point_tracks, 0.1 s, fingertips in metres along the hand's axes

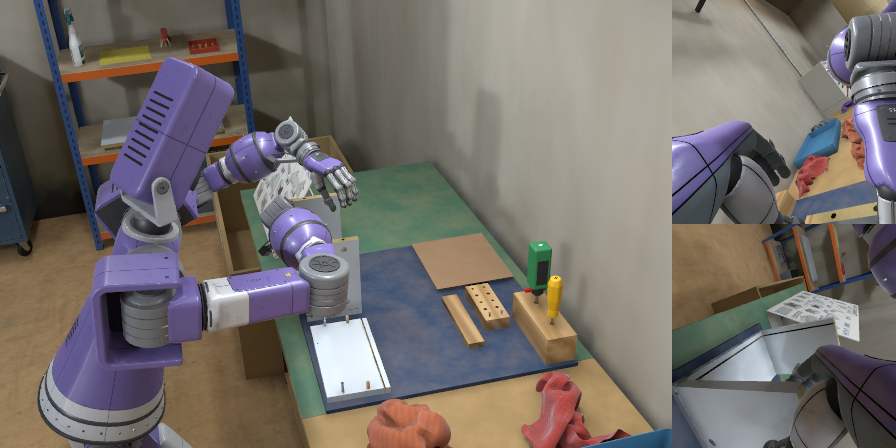R -42 73 1838, 63 61 48, -33 -36 87, 40, tips 15 19 124, 21 74 125, 4 74 125, -12 75 122. L 5 -48 1828, 40 92 6, -49 15 86, 43, tips 15 -18 125, 21 -76 125, 4 -76 125, -13 -77 122. Base. Camera 1999, -6 -87 -49
0: (284.2, 223.0, 1.780)
1: (321.2, 258.3, 1.811)
2: (313.6, 248.4, 1.864)
3 thumb: (0.015, 0.019, 0.124)
4 index: (0.021, 0.074, 0.125)
5 middle: (0.004, 0.074, 0.125)
6 ring: (-0.012, 0.075, 0.122)
10: (317.3, 156.5, 1.821)
11: (330.9, 205.0, 1.855)
12: (343.9, 200.4, 1.801)
13 thumb: (0.015, -0.018, 0.125)
14 index: (0.021, -0.076, 0.125)
15 middle: (0.004, -0.076, 0.125)
16 ring: (-0.013, -0.077, 0.122)
base: (0.000, 0.000, 0.000)

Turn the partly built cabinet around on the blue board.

0: (273.8, 213.4, 1.762)
1: (311.4, 249.2, 1.794)
2: (303.9, 239.6, 1.846)
4 index: (0.021, 0.075, 0.125)
10: (321.6, 156.3, 1.805)
11: (329.7, 205.3, 1.850)
12: (342.2, 204.3, 1.793)
13 thumb: (0.015, -0.017, 0.125)
14 index: (0.022, -0.077, 0.126)
